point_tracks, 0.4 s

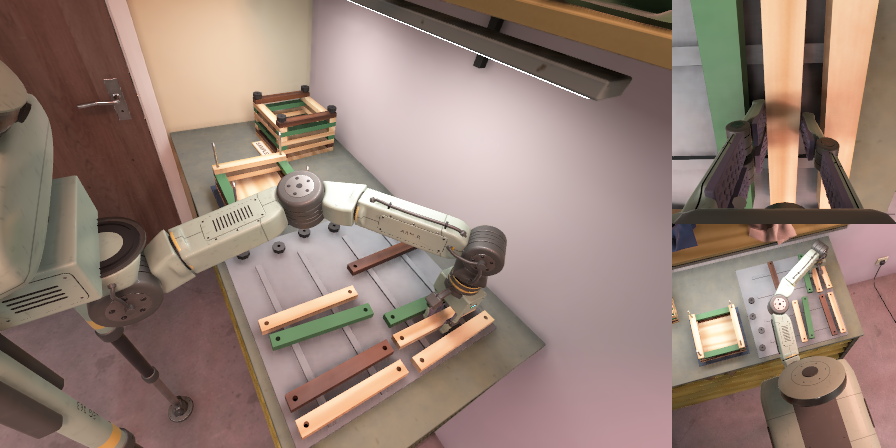R 243 223 726, -10 72 69, 46 65 -60, 31. Base. Camera 674, 10 -72 -69
0: (457.5, 288.9, 0.643)
1: (431.4, 308.9, 0.742)
2: (445.9, 327.1, 0.711)
base: (0.000, 0.000, 0.000)

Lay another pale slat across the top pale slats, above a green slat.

0: (458.2, 287.7, 0.641)
1: (433.5, 310.1, 0.736)
2: (444.9, 324.2, 0.712)
